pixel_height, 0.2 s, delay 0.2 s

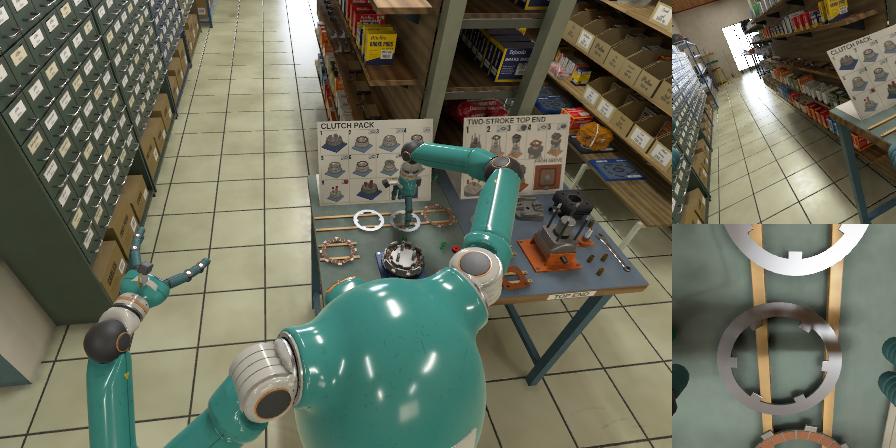R 263 946 1055, 0 100 0, -16 0 99, 120, tips 0 -69 146, 12 68 147, -12 68 146. L -333 674 597, 18 7 98, 92 36 -19, 126, tips 0 75 145, 12 -74 147, -12 -74 147. Base. Camera 1011, 3 70 72, 100 -4 0

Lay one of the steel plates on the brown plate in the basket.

R404216024499500500507t500496500i500503500m500504500 L171249337 B500500500
